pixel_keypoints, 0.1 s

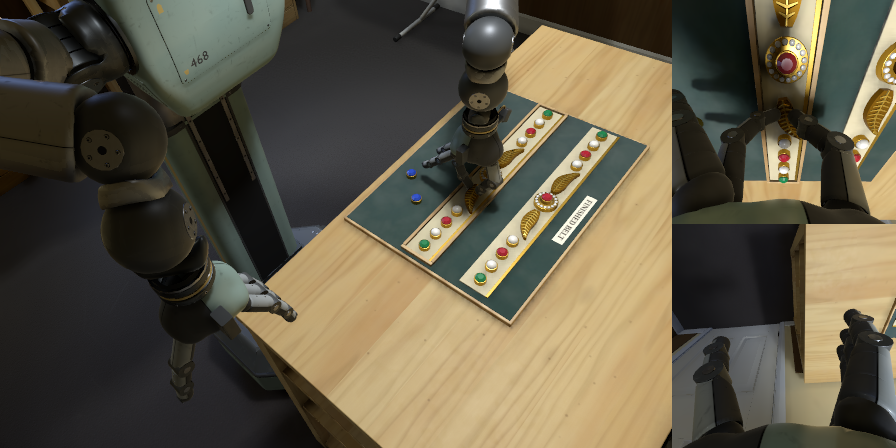R -125 145 627, 15 61 78, 69 -63 36, 126, tips 0 -75 145, 23 74 147, 0 74 147, -23 74 147. L 269 -77 1007, 15 61 78, 68 51 -53, 8, tips 0 14 145, 23 -103 129, 0 -11 147, -23 -101 130. Base. Camera 822, -15 -61 -78

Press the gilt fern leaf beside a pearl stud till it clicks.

R361603500349744500440616500 L640372500641444502631436499t500499499i500501500m500502499r500498499 B500500500
